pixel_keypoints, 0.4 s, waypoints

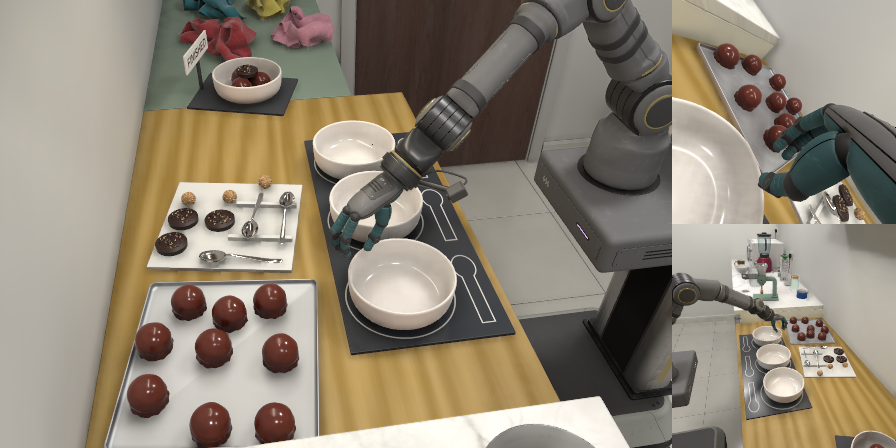R 32 34 898, -18 81 56, -86 15 -49, 26, tips 13 20 104, 18 59 105, 3 59 106. Base. Camera 697, 0 -77 -64

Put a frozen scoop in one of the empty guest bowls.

R525425503522524502500532502t500500500i500500500m500500500 B500500500
